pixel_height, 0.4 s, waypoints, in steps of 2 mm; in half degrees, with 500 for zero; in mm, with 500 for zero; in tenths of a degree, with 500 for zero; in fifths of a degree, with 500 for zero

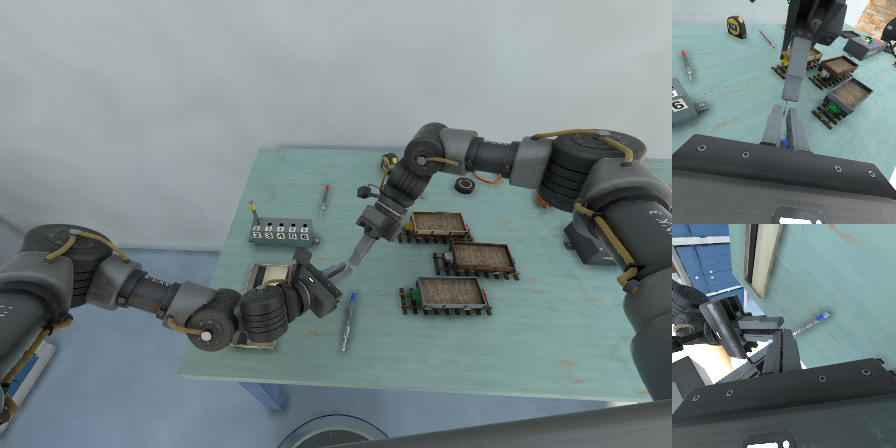R 43 539 352, -52 67 -52, 48 74 47, 1. L 17 553 332, 66 40 64, 69 1 -72, 9. Base. Head -6 50. Camera 1485, 0 76 64, 100 0 0

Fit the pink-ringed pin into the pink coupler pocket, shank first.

R412230478537466485503 L302272473479487515501
